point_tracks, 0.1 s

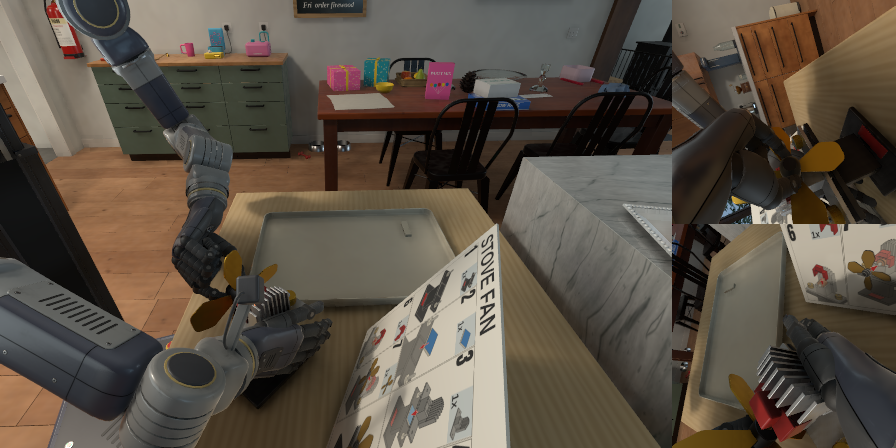R -106 125 524, -33 -27 90, 83 37 42, 29, tips 55 104 75, 27 143 97, 4 154 102, -18 145 97, -40 123 85. L -154 94 501, 69 70 -15, 62 -48 61, 10, tips 16 -28 124, 16 -62 125, 7 -45 63, -10 -43 56, -22 -42 51. Base. Camera 497, -1 -83 -56
0: (281.1, 352.8, 0.416)
1: (251.1, 300.3, 0.514)
2: (280.4, 309.1, 0.534)
3: (0.055, 0.104, 0.075)
4: (0.027, 0.143, 0.097)
5: (0.004, 0.154, 0.102)
6: (-0.018, 0.145, 0.097)
7: (-0.040, 0.123, 0.085)
10: (178.8, 229.5, 0.519)
11: (238.1, 281.4, 0.510)
12: (221.4, 293.8, 0.492)
13: (0.016, -0.028, 0.124)
14: (0.016, -0.062, 0.125)
15: (0.007, -0.045, 0.063)
16: (-0.010, -0.043, 0.056)
17: (-0.022, -0.042, 0.051)
base: (0.000, 0.000, 0.000)

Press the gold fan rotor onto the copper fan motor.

0: (278.0, 347.1, 0.424)
1: (249.7, 297.5, 0.523)
2: (279.0, 306.5, 0.543)
3: (0.057, 0.103, 0.075)
4: (0.027, 0.144, 0.096)
10: (183.5, 232.0, 0.516)
11: (241.1, 285.8, 0.503)
12: (230.1, 294.2, 0.491)
13: (0.020, -0.069, 0.104)
14: (0.023, -0.024, 0.103)
16: (-0.011, -0.043, 0.056)
17: (-0.021, -0.041, 0.051)
